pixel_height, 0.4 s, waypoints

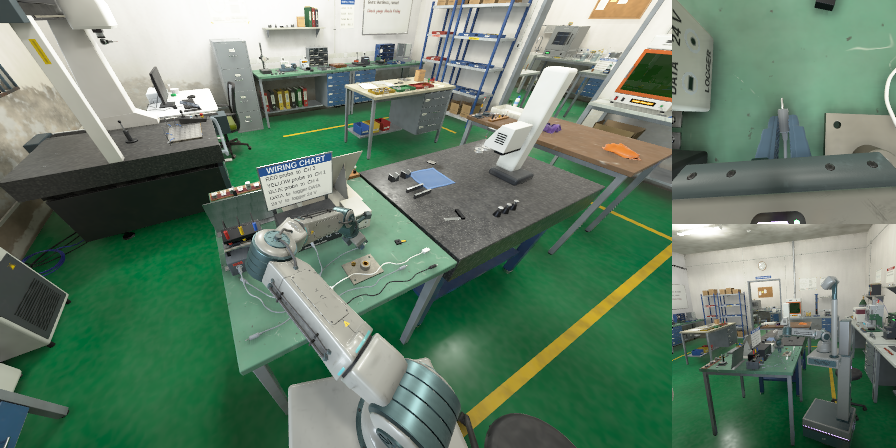R 104 729 673, 37 90 23, 55 -1 -84, 11. Base. Head -10 42. Camera 748, 0 67 74, 100 0 0

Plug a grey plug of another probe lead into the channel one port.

R379219156500492499489 B500500500
